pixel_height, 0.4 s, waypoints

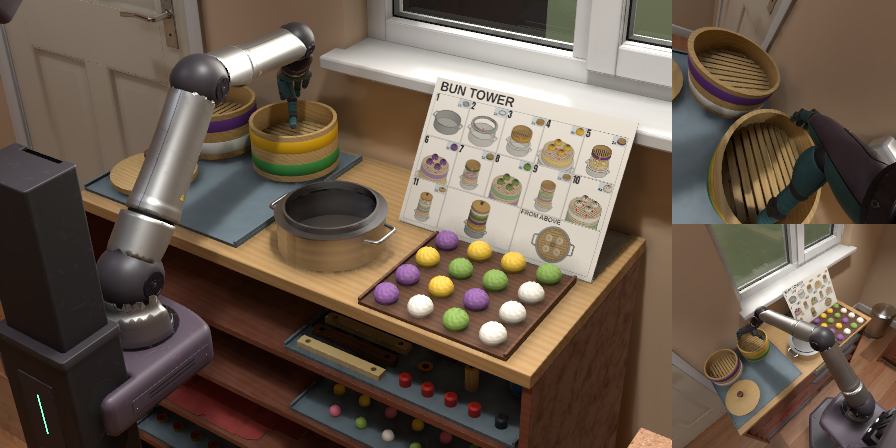R -146 908 1981, 0 100 0, -15 0 99, 96, tips 15 -30 113, 21 123 113, 4 124 114, -12 124 110, -29 120 89. Base. Camera 1045, -2 52 86, 100 5 0

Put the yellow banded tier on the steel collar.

R290128098500500500500t500500500i500500500m500500500r500501500l500500500 B500500500
